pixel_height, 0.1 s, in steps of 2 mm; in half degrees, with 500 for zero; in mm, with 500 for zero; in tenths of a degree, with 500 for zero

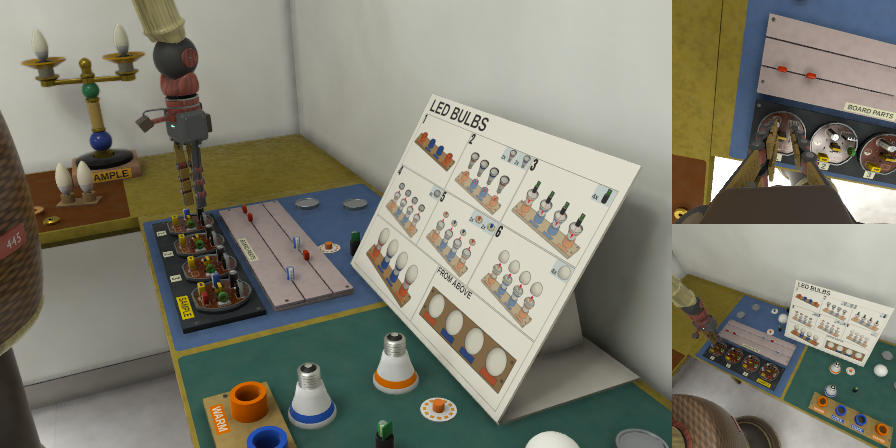R -307 430 1207, 0 100 0, 58 0 -81, 20. Base. Camera 1286, -2 39 92, 100 6 0

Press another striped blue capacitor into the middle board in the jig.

R221201428500459500500 B500500500
